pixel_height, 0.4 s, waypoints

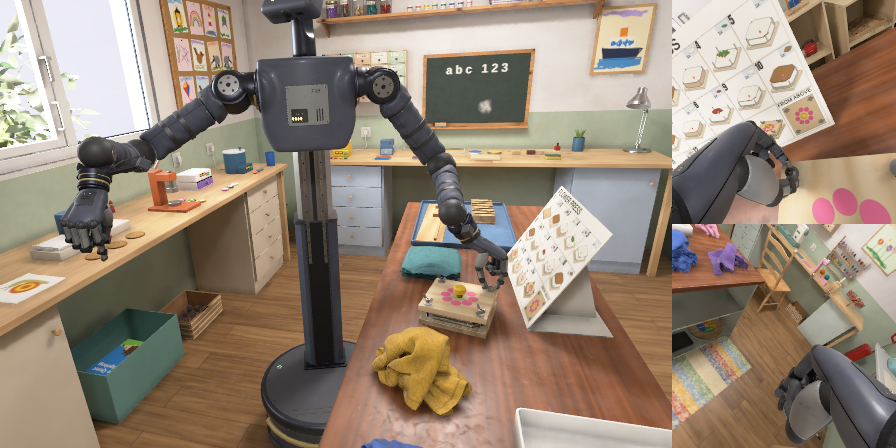R -502 334 805, 0 100 0, 6 0 -100, 0, tips 21 44 80, 17 48 125, 6 43 74, -10 40 66, -22 39 60. L 395 555 1015, -1 99 -13, -100 0 8, 8, tips 17 -30 125, 15 -63 125, 6 -44 75, -10 -40 66, -21 -39 60. Base. Camera 629, -2 34 94, 100 5 0

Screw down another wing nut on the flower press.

R102254294500500500500t500500500i500500500m500500500r500499501l500500500 L490283074516603491498t497498499i500500500m500500500r500500501l501500500 B500500500
